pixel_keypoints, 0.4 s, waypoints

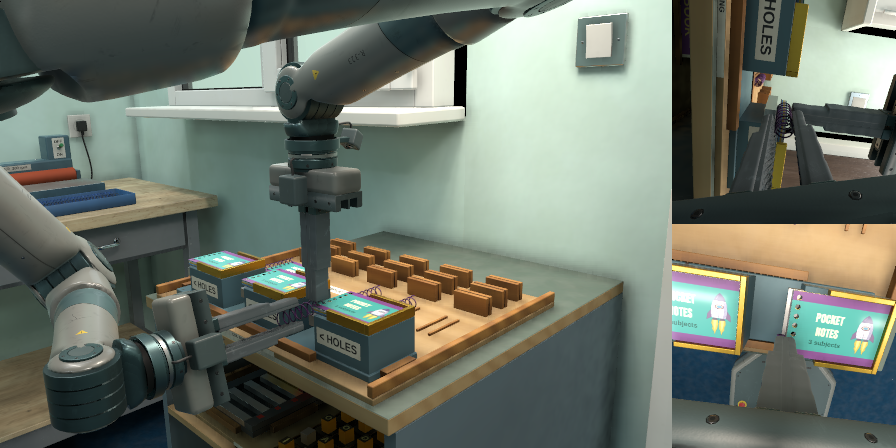R -25 88 790, 2 97 23, 69 15 -71, 0. L -61 118 761, 73 -17 66, -22 -98 -2, 20. Base. Camera 360, -3 -97 -23

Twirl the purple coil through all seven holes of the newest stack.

R476467500475596501485601501 L371678500448604500456666500 B500499500
